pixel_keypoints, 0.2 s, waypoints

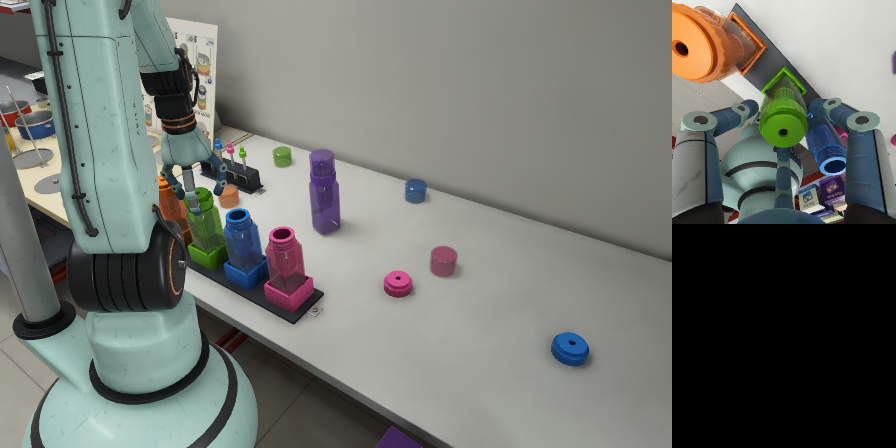R -275 -54 957, 5 81 59, 94 17 -31, 66, tips 0 -41 146, 36 20 147, -36 20 147. Base. Camera 671, -5 -81 -59

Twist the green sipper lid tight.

R349377499341462480384455518t500499500i500500500m500500500 B500500500
